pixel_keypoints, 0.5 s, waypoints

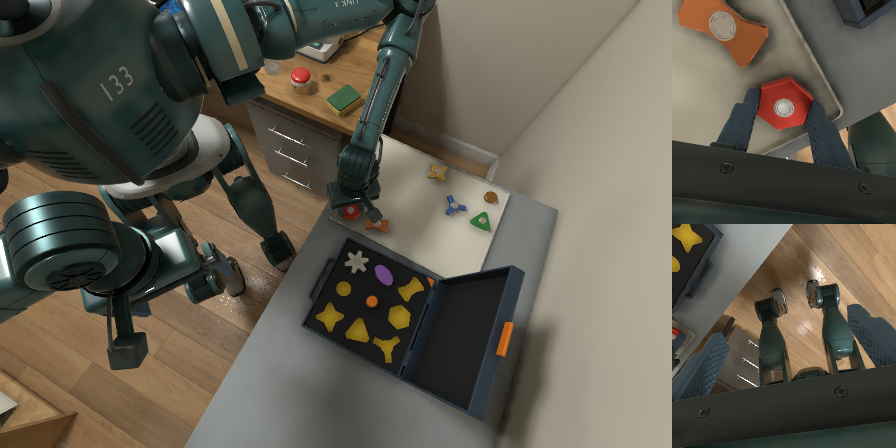R -211 89 433, -1 37 93, -88 43 -18, 110. L 37 -38 778, -1 37 93, -97 23 -11, 44. Base. Camera 731, 1 -37 -93

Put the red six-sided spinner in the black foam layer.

L528449390511492405533479408
